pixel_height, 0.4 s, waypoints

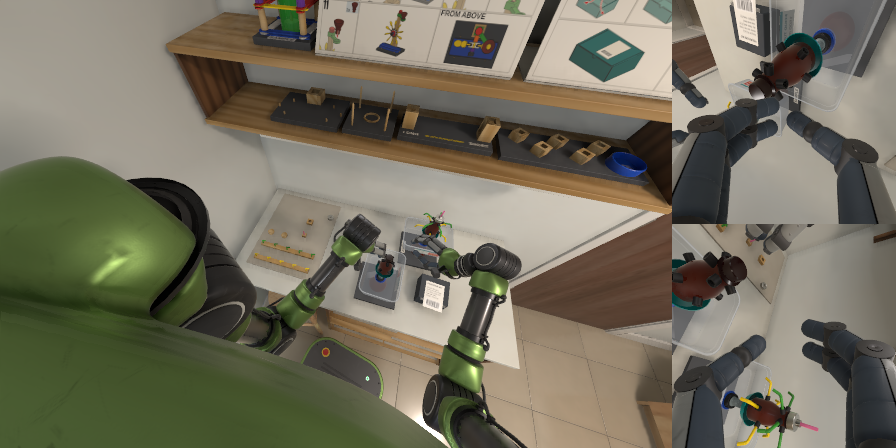R 272 668 348, -58 44 69, -14 -89 44, 32, tips 0 -25 145, 12 24 147, -12 24 147. L 140 704 349, 59 80 13, -79 52 32, 7, tips 0 11 144, 12 -13 145, -12 -13 145. Base. Camera 1019, 0 83 55, 100 0 0

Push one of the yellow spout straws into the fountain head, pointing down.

R405249336503457457501t500501500i500500500m500500500 L363251294482443479509t500506502i500496501m500496501 B500500500
